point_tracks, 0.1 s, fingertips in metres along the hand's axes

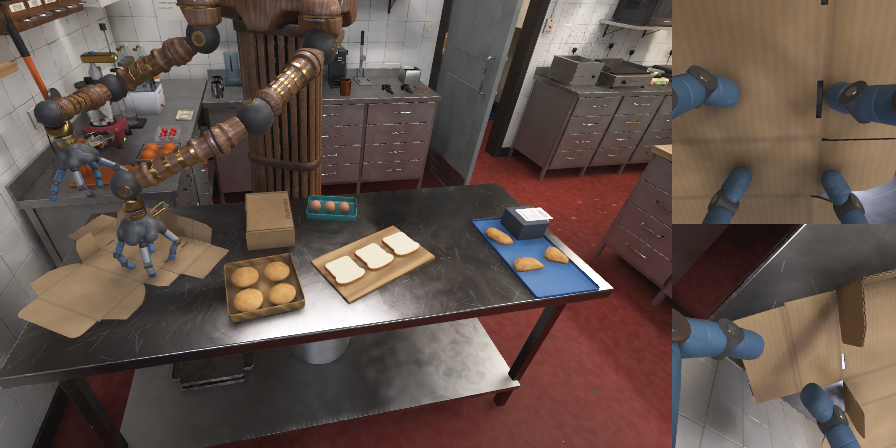R -862 -120 1310, 17 82 55, 25 50 -83, 50, tips 0 -35 168, 144 0 159, 0 35 168, -143 0 160. L -604 119 1189, -4 81 59, 91 -20 35, 97, tips 0 59 177, 62 1 177, 0 -58 177, -64 1 177. Base. Camera 1723, 4 -81 -59
0: (77.9, 159.4, 1.244)
1: (99.2, 185.8, 1.339)
2: (93.4, 194.1, 1.281)
3 thumb: (0.000, -0.035, 0.168)
4 index: (0.144, 0.000, 0.159)
5 middle: (0.000, 0.035, 0.168)
6 ring: (-0.143, 0.000, 0.160)
10: (140.8, 230.3, 1.119)
11: (169.8, 255.2, 1.210)
12: (131.0, 263.7, 1.169)
13 thumb: (0.000, 0.059, 0.177)
14 index: (0.062, 0.001, 0.177)
15 middle: (0.000, -0.058, 0.177)
16 ring: (-0.064, 0.001, 0.177)
base: (0.000, 0.000, 0.000)

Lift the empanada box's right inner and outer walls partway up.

0: (76.0, 164.7, 1.246)
1: (95.4, 191.0, 1.340)
2: (92.8, 198.8, 1.284)
3 thumb: (0.000, -0.035, 0.167)
4 index: (0.146, 0.000, 0.158)
5 middle: (0.000, 0.035, 0.167)
6 ring: (-0.146, 0.000, 0.157)
10: (143.2, 234.3, 1.132)
11: (173.4, 258.2, 1.225)
12: (131.7, 267.7, 1.181)
13 thumb: (0.000, 0.063, 0.179)
14 index: (0.063, 0.000, 0.178)
15 middle: (0.000, -0.063, 0.178)
16 ring: (-0.063, 0.000, 0.178)
